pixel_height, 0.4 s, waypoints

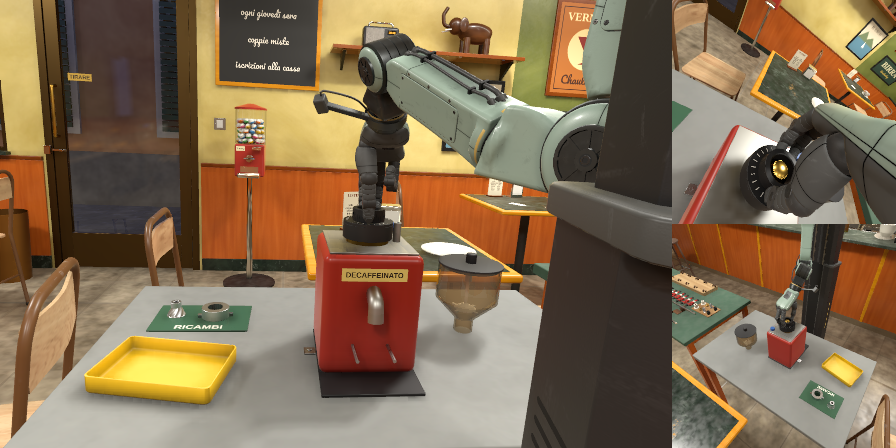R 67 138 794, 1 100 0, 12 0 99, 49, tips 19 21 149, 32 89 150, 8 89 150, -14 50 71. Camera 418, 1 21 98, 100 -5 0

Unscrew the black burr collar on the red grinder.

R368207281500441501486t502525495i498488498m500488497r500501498
